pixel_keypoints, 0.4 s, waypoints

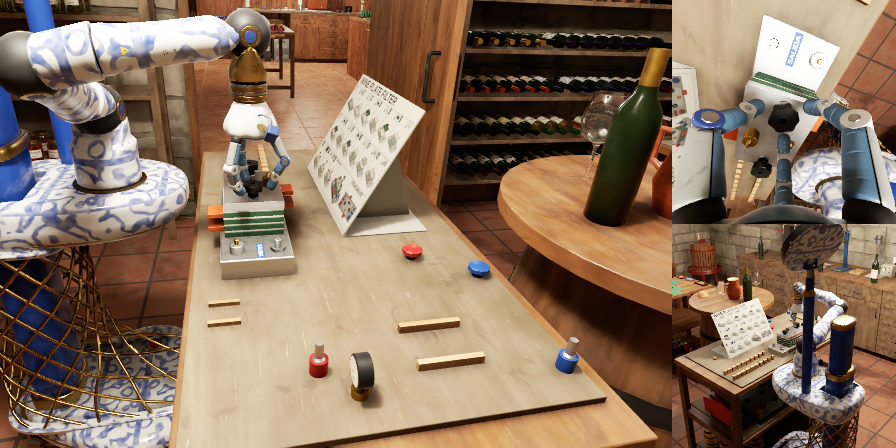R -152 -76 850, -5 89 46, -100 -3 -4, 50, tips 0 -33 146, 29 17 147, -29 17 147. Base. Camera 479, 4 -89 -45

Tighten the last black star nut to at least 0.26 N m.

R414339502435436503399436500t500503500i498498500m503498500 B500500500
